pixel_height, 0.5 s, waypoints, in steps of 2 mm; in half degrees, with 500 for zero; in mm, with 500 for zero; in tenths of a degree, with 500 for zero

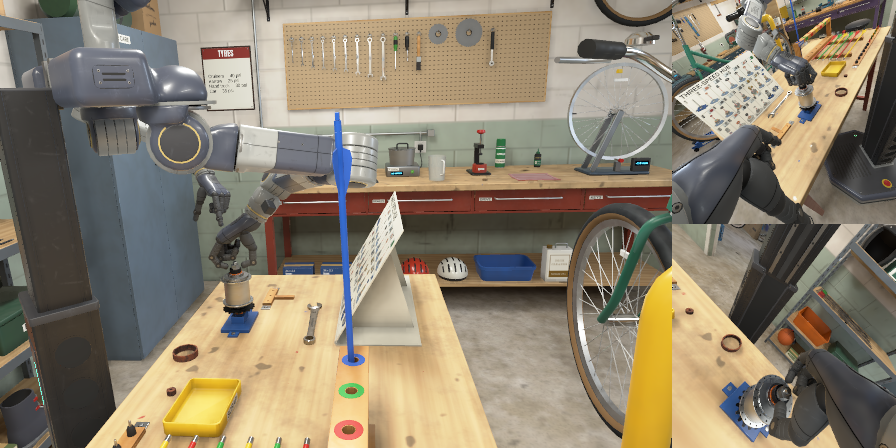R -256 391 1070, -2 100 0, -99 -2 -16, 16, tips 17 25 107, 17 69 108, 6 44 74, -10 40 66, -21 40 59. L -388 335 1350, -15 97 -21, -80 0 60, 71, tips 15 12 123, 15 -104 124, 6 -44 74, -10 -40 66, -21 -39 60. Base. Camera 1393, -1 26 97, 100 3 0

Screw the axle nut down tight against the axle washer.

R234268501500466501492t500505499i500492500m500500500r500500500l500500500 L207219529500500500499t500500500i500498500m500500500r500500500l500500500 B500500500
